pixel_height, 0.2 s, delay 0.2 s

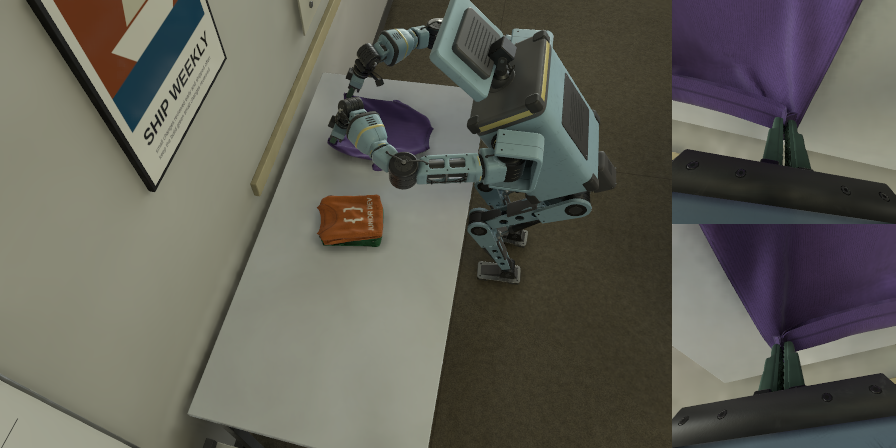R -104 1562 1654, -41 91 5, -23 -5 -97, 3. L -169 1561 1419, -38 91 17, -29 6 -95, 5. Base. Camera 1638, -9 83 55, 99 10 0

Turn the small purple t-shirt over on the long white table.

R344097051500500500497 L328141052500500501502 B500500500
